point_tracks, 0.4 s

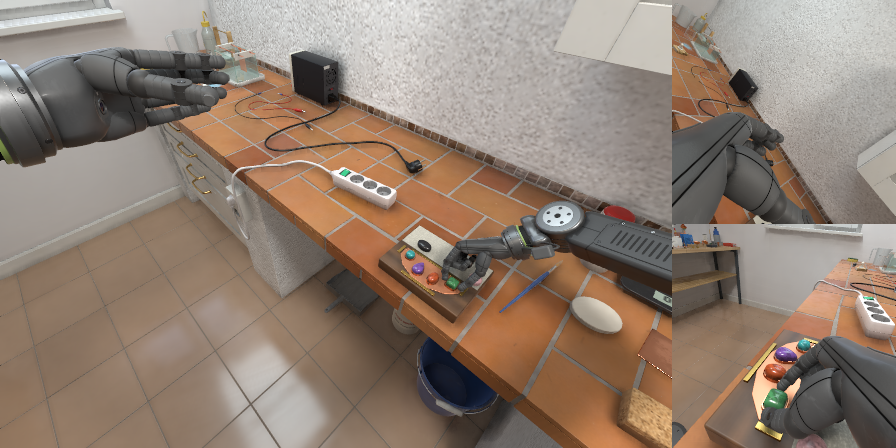R 233 111 591, -40 87 29, -74 -49 46, 11, tips 14 22 105, 13 56 106, 6 37 57, -8 35 50, -18 34 46. L -106 -121 252, 97 -7 23, 23 61 -76, 81, tips 13 10 103, 18 -89 104, 3 -89 105, -11 -90 102, -24 -88 86. Base. Camera 542, 0 -71 -71
0: (486.8, 226.4, 0.556)
1: (460.9, 283.9, 0.583)
2: (446.2, 274.7, 0.598)
3: (0.014, 0.022, 0.105)
4: (0.013, 0.056, 0.106)
5: (0.006, 0.037, 0.057)
6: (-0.008, 0.035, 0.050)
7: (-0.018, 0.034, 0.046)
10: (38.1, 72.5, 0.224)
11: (202.8, 96.0, 0.214)
12: (214.2, 66.7, 0.291)
13: (0.013, 0.010, 0.103)
14: (0.018, -0.089, 0.104)
15: (0.003, -0.089, 0.105)
16: (-0.011, -0.090, 0.102)
17: (-0.024, -0.088, 0.086)
base: (0.000, 0.000, 0.000)

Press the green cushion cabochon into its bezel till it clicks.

0: (489.4, 220.9, 0.545)
1: (462.8, 279.7, 0.572)
2: (448.0, 270.6, 0.587)
5: (0.006, 0.036, 0.059)
6: (-0.008, 0.035, 0.052)
7: (-0.018, 0.034, 0.047)
10: (38.3, 72.4, 0.224)
11: (203.0, 95.9, 0.214)
12: (214.4, 66.6, 0.291)
